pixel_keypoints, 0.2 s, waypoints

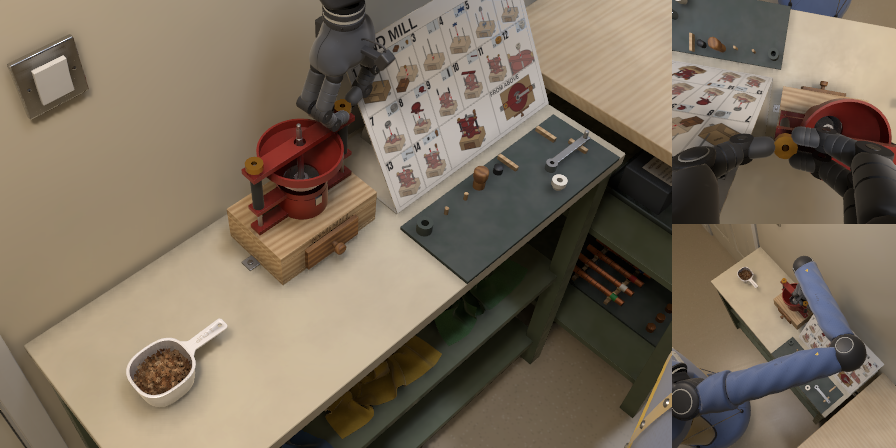R 11 -178 1272, 0 61 79, -67 59 -46, 16, tips 0 -22 158, 15 18 160, -15 17 160. Base. Camera 1095, 0 -63 -78

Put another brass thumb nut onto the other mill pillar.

R506241502509326499501336504t500506497i500495498m500494497 B500500500
